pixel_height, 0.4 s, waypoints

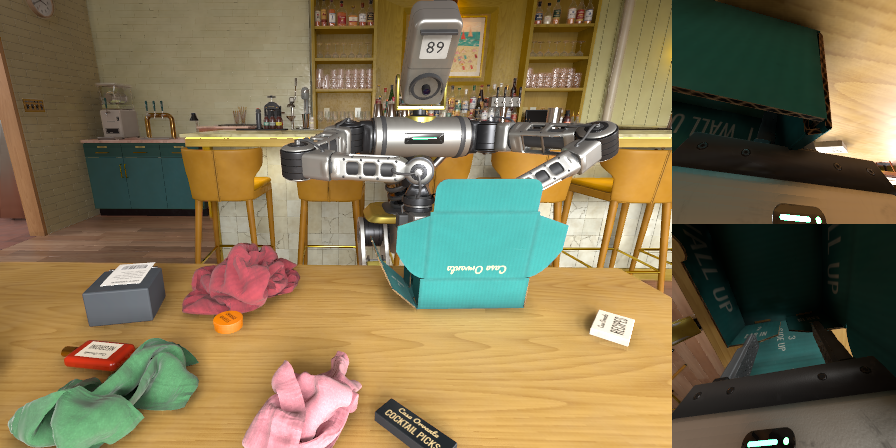R 181 318 777, 0 100 -1, 6 -1 -100, 75. L 404 379 771, -1 87 -49, 100 2 0, 18. Base. Camera 402, 0 28 96, 100 0 0

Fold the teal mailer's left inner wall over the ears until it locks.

R413265070502500500501 L506283027497498498496 B500500500
